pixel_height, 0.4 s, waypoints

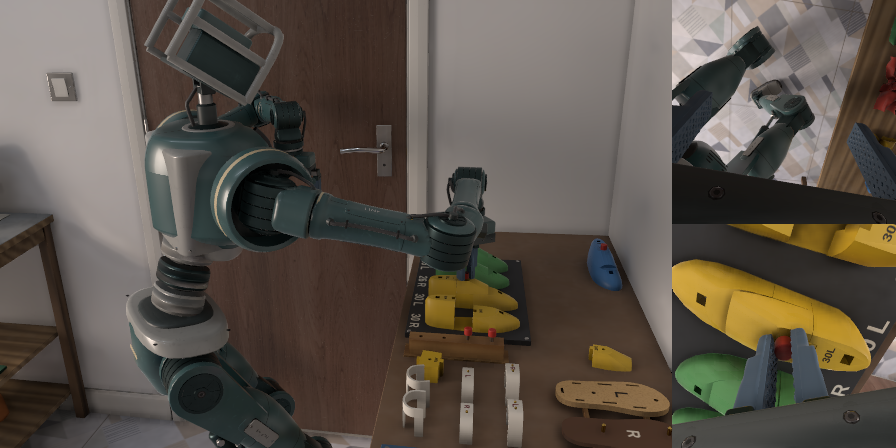R 257 634 1316, -1 100 -2, -94 -1 -34, 13. L -123 515 1486, 1 100 0, 96 -1 -29, 110. Base. Camera 716, -1 36 93, 100 4 0

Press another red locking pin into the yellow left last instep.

R465272083500500500514 L292202202500500500500 B500500500
